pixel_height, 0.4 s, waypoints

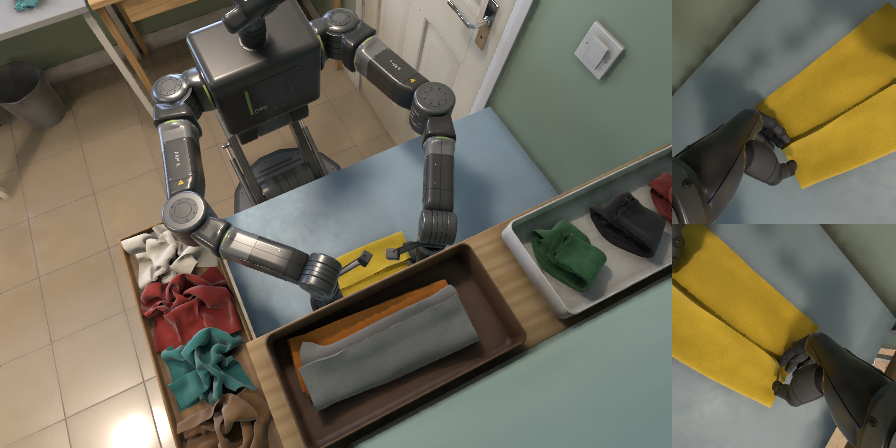R -52 1008 262, -26 82 52, 37 58 -73, 23, tips 15 30 124, 21 69 125, 4 67 125, -12 63 122, -28 66 110. L 158 1007 346, -26 82 51, -37 -58 73, 29, tips 15 -25 124, 21 -68 125, 4 -69 125, -13 -69 121, -28 -71 109. Base. Camera 1043, -3 92 40, 100 3 0

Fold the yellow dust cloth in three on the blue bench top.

R328292045496500498505t500495500i500499500m500500500r500506500l501505500 L412258046496500498501t500500500i500499500m500499500r500500500l500500500 B500500500
